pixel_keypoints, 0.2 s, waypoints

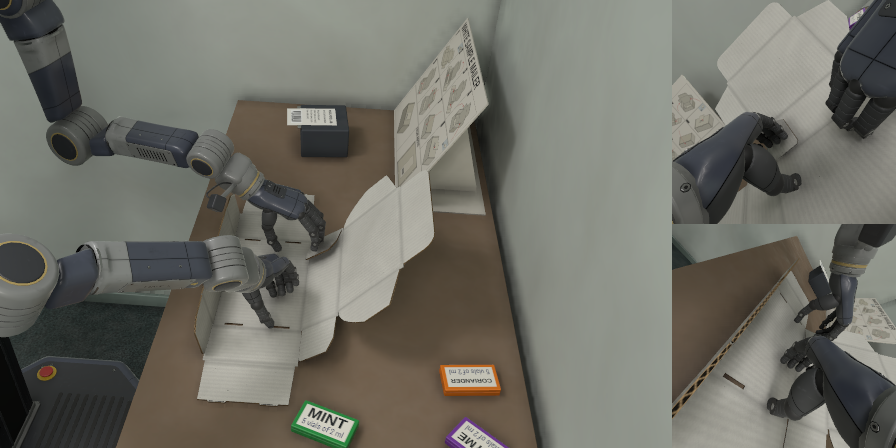R -112 143 1223, 28 75 60, 8 -64 76, 57, tips 15 11 124, 21 83 125, 4 83 125, -12 84 122, -27 86 110. L -77 39 1330, 18 78 59, -97 7 22, 57, tips 15 -11 124, 21 -83 125, 4 -83 125, -12 -84 122, -27 -83 111. Base. Camera 895, 4 -78 -62

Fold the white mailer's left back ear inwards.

R412556510431656506439605510t501500501i503507500m500500500r500500500l500500500 L446454502443532501478528502t500500500i500500500m500500500r500500500l499497498 B501500500
